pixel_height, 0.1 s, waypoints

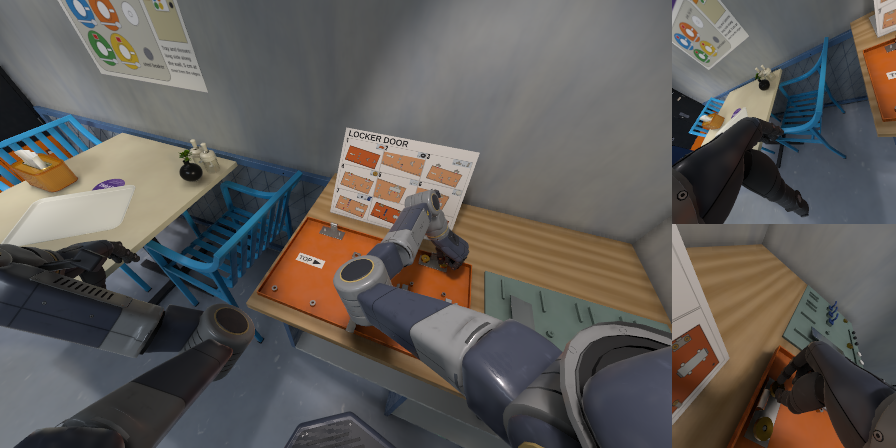R 332 636 448, 2 100 2, 93 -1 -37, 0, tips 11 36 124, 17 57 126, 7 43 74, -10 40 66, -21 40 59. L -423 446 263, 0 100 0, 19 0 -98, 96, tips 15 12 123, 21 -106 124, 4 -106 125, -13 -107 122, -28 -104 102. Base. Camera 668, 0 73 69, 100 0 0

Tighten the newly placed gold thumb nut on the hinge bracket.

R442265012498531503502t505499501i499502500m500500499r500501499l500500500 L122280222500500500500 B500500500
